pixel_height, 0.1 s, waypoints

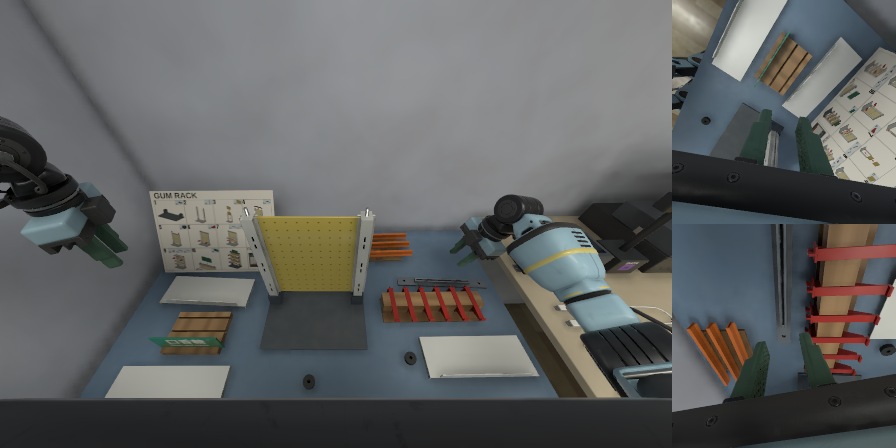R 370 537 424, -27 96 9, 17 14 -98, 34. L -412 328 265, 1 100 2, -38 -1 92, 28. Base. Head 0 43. Camera 710, 0 69 73, 100 0 0

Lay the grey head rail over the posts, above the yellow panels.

R458255168495508502500 L115252383500500500500 B500501500 E499501
